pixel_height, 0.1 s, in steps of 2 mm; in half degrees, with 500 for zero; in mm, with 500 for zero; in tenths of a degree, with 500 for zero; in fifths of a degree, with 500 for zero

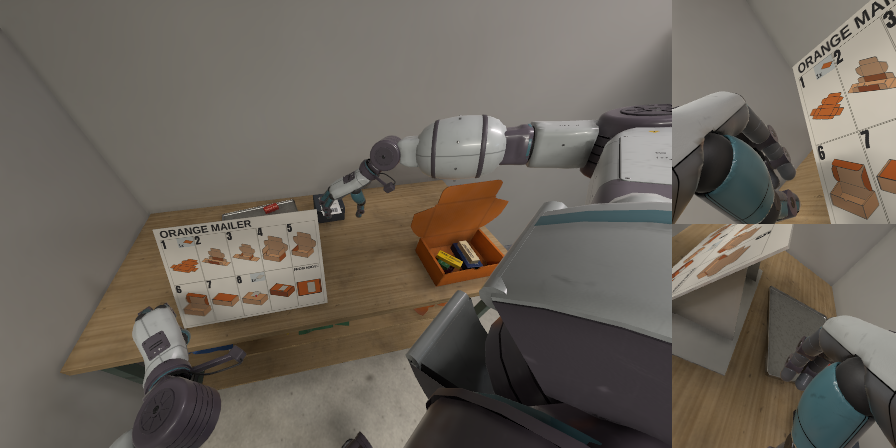R 27 521 576, 1 99 10, -100 1 3, 80, tips 22 8 153, 30 108 154, 6 109 154. L -384 540 207, -46 79 41, 58 61 -54, 13, tips 21 -42 153, 30 -75 154, 6 -75 154. Base. Head -42 45. Camera 1522, 0 71 71, 100 0 0

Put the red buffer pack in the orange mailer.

R328205501503488501499t500500500i500500500m500500500 L171324491500500500500t500500500i500500499 B500500500 E501500
